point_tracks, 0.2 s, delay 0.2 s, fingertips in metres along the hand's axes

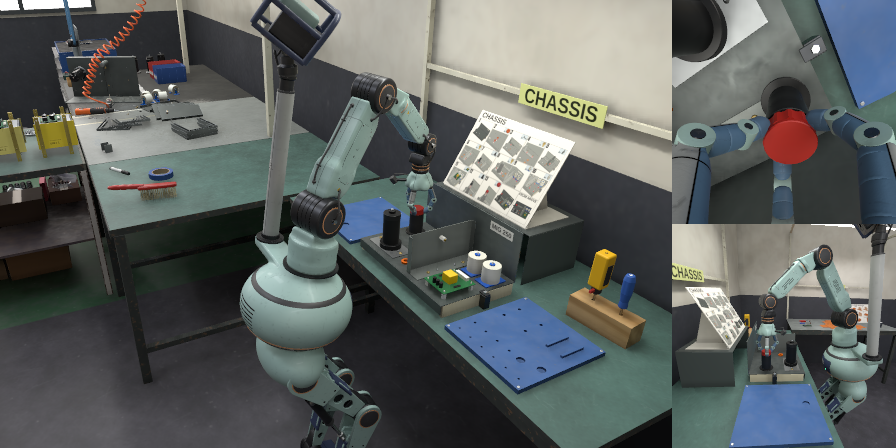R 288 -51 1956, 0 88 48, 54 -40 74, 37, tips 0 -22 143, 27 14 146, -24 12 144. Base. Camera 961, 0 -89 -45
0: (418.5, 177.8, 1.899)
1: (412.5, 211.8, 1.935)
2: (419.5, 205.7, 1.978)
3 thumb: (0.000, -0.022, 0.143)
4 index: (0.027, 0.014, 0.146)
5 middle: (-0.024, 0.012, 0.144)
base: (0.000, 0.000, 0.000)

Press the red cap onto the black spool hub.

0: (418.7, 177.3, 1.899)
1: (412.2, 211.9, 1.932)
2: (420.3, 204.8, 1.981)
3 thumb: (0.000, -0.028, 0.144)
4 index: (0.031, 0.017, 0.146)
5 middle: (-0.028, 0.015, 0.145)
